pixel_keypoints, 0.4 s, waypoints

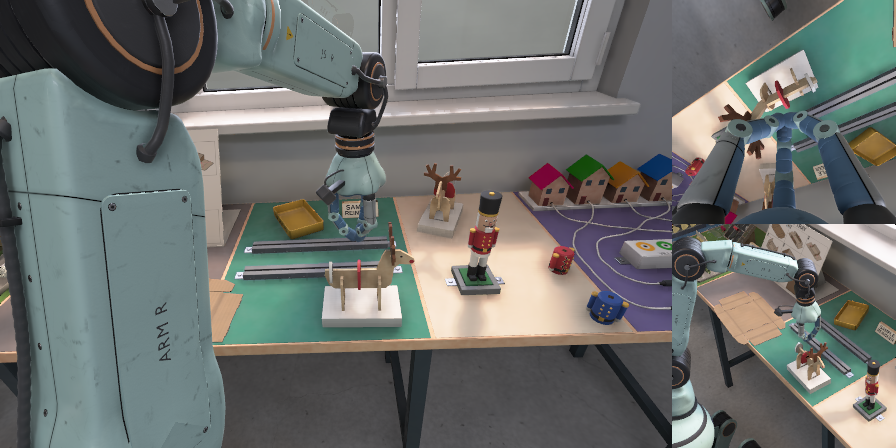R 37 15 633, 5 85 52, -49 -43 76, 0, tips 0 -6 146, 5 3 146, -5 3 146. Base. Camera 537, -5 -85 -53

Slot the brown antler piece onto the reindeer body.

R518400484524505479515494490t500510494i486491490m515492490 B500500500
